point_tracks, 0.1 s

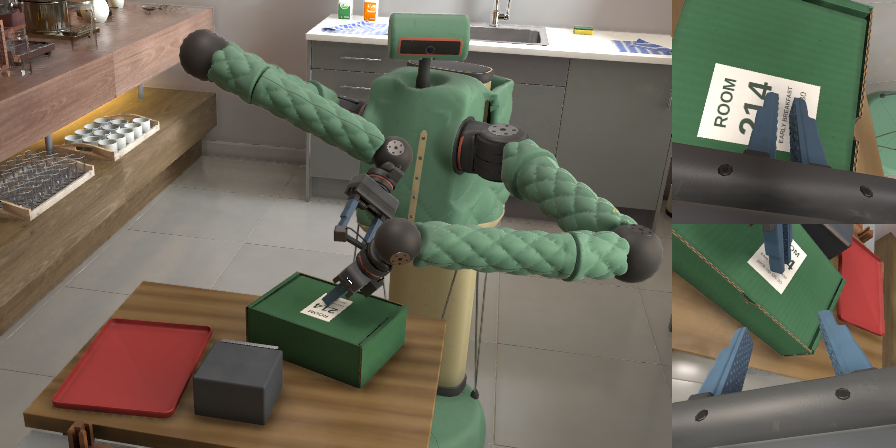R 38 23 1664, -42 83 -36, -71 -55 -44, 60. L -8 146 1577, -59 55 60, 51 -33 80, 12. Base. Camera 884, 3 -91 -41
0: (375.9, 187.7, 1.708)
1: (366.1, 244.2, 1.682)
2: (339.6, 223.5, 1.647)
10: (367.6, 265.1, 1.505)
11: (335.1, 292.8, 1.590)
12: (326.9, 299.2, 1.564)
base: (0.000, 0.000, 0.000)

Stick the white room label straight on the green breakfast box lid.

0: (376.4, 184.1, 1.710)
1: (367.7, 240.7, 1.685)
2: (339.8, 220.6, 1.653)
10: (367.3, 266.4, 1.506)
11: (335.1, 294.1, 1.590)
12: (327.0, 300.5, 1.565)
